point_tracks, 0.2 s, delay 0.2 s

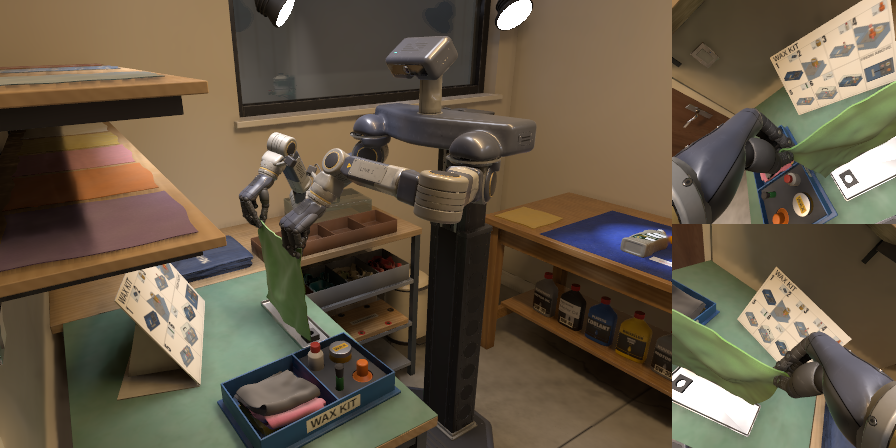R -224 -3 1363, 11 96 24, -84 22 -50, 0, tips 16 38 125, 25 49 125, 5 48 126, -10 43 56, -22 41 51. L -98 67 1166, -1 91 42, 88 -20 44, 0, tips 14 -39 125, 24 -49 125, 4 -47 126, -10 -43 56, -22 -42 51. Base. Camera 1576, -3 -94 -35
0: (251.4, 181.0, 1.334)
1: (260.8, 221.3, 1.368)
2: (254.4, 222.8, 1.358)
3: (0.016, 0.038, 0.125)
4: (0.025, 0.049, 0.125)
5: (0.005, 0.048, 0.126)
6: (-0.010, 0.043, 0.056)
7: (-0.022, 0.041, 0.051)
10: (293.9, 205.4, 1.115)
11: (299.0, 249.3, 1.170)
12: (291.5, 251.1, 1.161)
13: (0.014, -0.039, 0.125)
14: (0.024, -0.049, 0.125)
15: (0.004, -0.047, 0.126)
16: (-0.010, -0.043, 0.056)
17: (-0.022, -0.042, 0.051)
base: (0.000, 0.000, 0.000)

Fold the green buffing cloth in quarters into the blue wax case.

0: (251.4, 181.0, 1.334)
1: (260.9, 221.2, 1.368)
2: (254.3, 222.8, 1.358)
3: (0.017, 0.056, 0.119)
4: (0.022, 0.040, 0.122)
5: (0.005, 0.039, 0.121)
6: (-0.010, 0.043, 0.055)
7: (-0.021, 0.041, 0.051)
10: (293.9, 205.3, 1.115)
11: (299.0, 249.2, 1.170)
12: (291.6, 251.0, 1.161)
13: (0.017, -0.056, 0.119)
14: (0.021, -0.041, 0.122)
15: (0.005, -0.039, 0.122)
16: (-0.011, -0.043, 0.056)
17: (-0.021, -0.041, 0.052)
